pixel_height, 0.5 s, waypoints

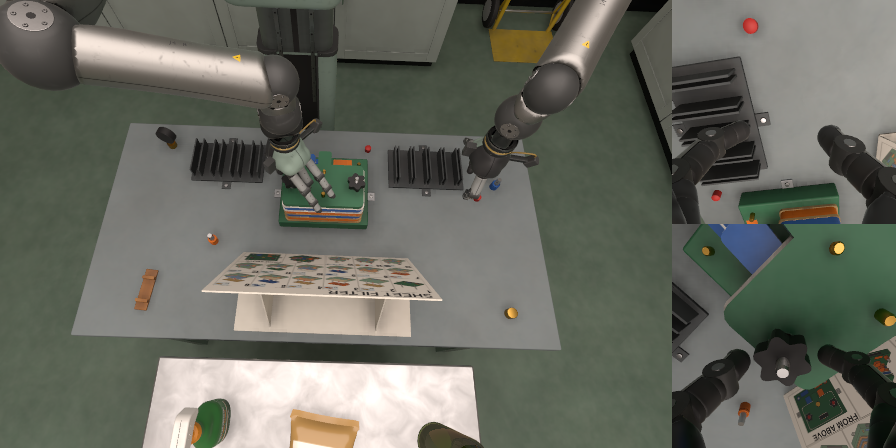R -84 749 409, 0 100 0, 77 0 -63, 50, tips 0 -35 145, 23 101 130, 0 33 146, -23 101 131. L 332 752 408, 0 100 0, -25 0 -97, 51, tips 0 35 145, 23 -103 129, 0 -33 146, -23 -102 130. Base. Camera 906, 2 93 37, 100 -3 0

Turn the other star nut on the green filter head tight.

R290176158500368500501t500500500i500501499m500500500r500502498 L469180154500500500501t500500500i500501500m500500500r500500500 B500500500
